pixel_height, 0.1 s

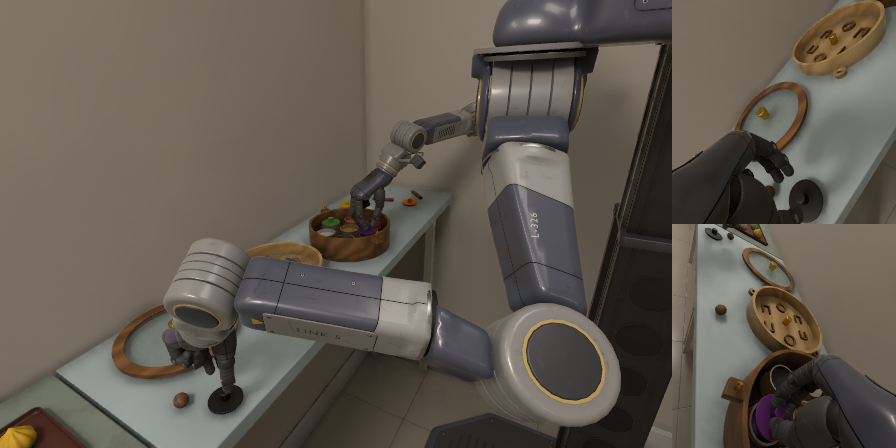R 63 375 872, -1 100 0, -95 -1 -31, 5, tips 16 36 124, 24 57 125, 6 55 125, -10 43 56, -22 41 51. L -184 392 403, 0 100 0, 60 0 -80, 32, tips 15 -23 125, 23 -70 126, 7 -70 125, -10 -40 66, -21 -39 59. Base. Camera 448, -2 39 92, 100 5 0

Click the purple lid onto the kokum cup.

R368223072500500500495t503521492i497488495m500491495r500500500l501500500 L220372055500500500501t500500500i500500500m500500500r500500500l500500500 B500500500
